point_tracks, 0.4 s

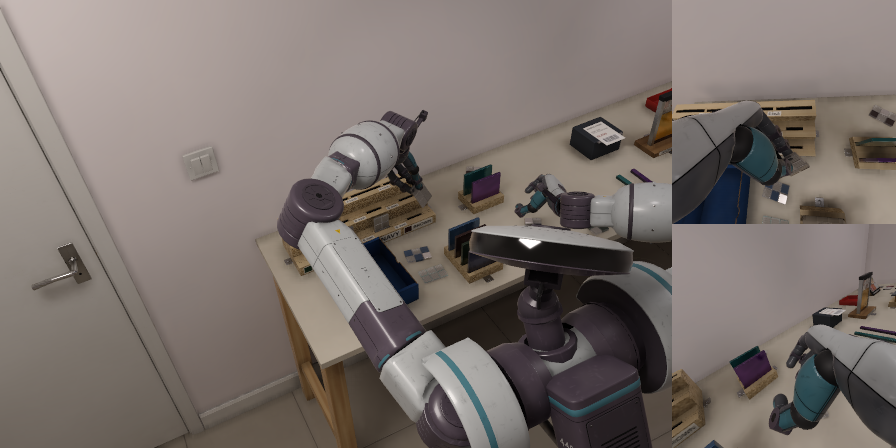R 536 -69 1808, -50 26 83, 51 -68 52, 33, tips 24 21 137, 24 94 139, 9 54 92. L 225 -114 1819, 57 67 48, 60 6 -80, 1, tips 22 -44 153, 31 -65 155, 6 -66 155. Base. Camera 1361, -11 -73 -67
0: (554.4, 185.8, 1.709)
1: (518.3, 204.9, 1.794)
2: (524.9, 192.8, 1.822)
3: (0.024, 0.021, 0.137)
4: (0.024, 0.094, 0.139)
5: (0.009, 0.054, 0.092)
10: (390.8, 153.6, 1.761)
11: (415.3, 183.4, 1.811)
12: (410.2, 183.4, 1.828)
13: (0.022, -0.044, 0.153)
14: (0.031, -0.065, 0.155)
15: (0.006, -0.066, 0.155)
base: (0.000, 0.000, 0.000)

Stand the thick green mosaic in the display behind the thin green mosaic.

0: (584.7, 191.3, 1.709)
1: (550.4, 210.0, 1.804)
2: (560.1, 199.9, 1.828)
4: (0.023, 0.094, 0.139)
10: (403.0, 150.1, 1.776)
11: (416.8, 184.8, 1.834)
12: (412.2, 183.1, 1.849)
13: (0.023, -0.059, 0.148)
14: (0.030, -0.054, 0.150)
15: (0.006, -0.061, 0.152)
